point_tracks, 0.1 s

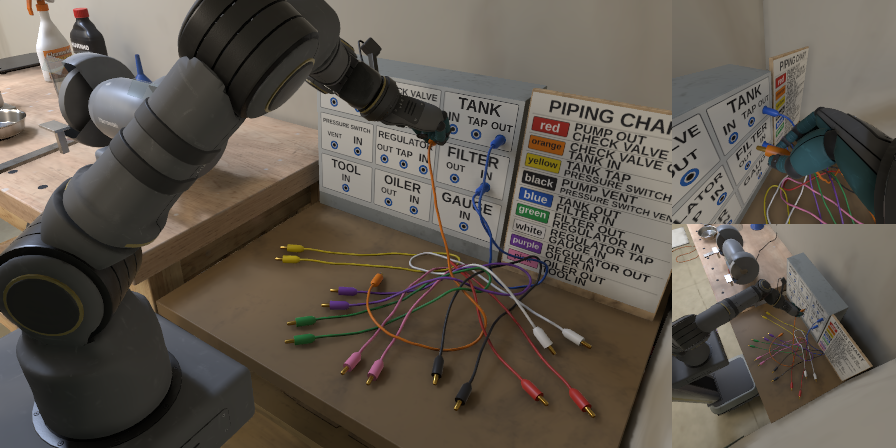R 153 -133 832, 36 34 87, 85 27 -46, 2, tips 13 30 104, 13 50 105, 6 38 52. Base. Camera 550, -1 -86 -51
0: (415.1, 95.7, 0.728)
1: (426.5, 136.7, 0.837)
2: (439.4, 139.4, 0.828)
3: (0.013, 0.030, 0.104)
4: (0.013, 0.050, 0.105)
5: (0.006, 0.038, 0.052)
base: (0.000, 0.000, 0.000)

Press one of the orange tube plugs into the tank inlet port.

0: (416.2, 92.5, 0.747)
1: (431.2, 134.2, 0.853)
2: (442.7, 137.0, 0.842)
3: (0.016, 0.049, 0.097)
4: (0.017, 0.031, 0.097)
5: (0.006, 0.038, 0.053)
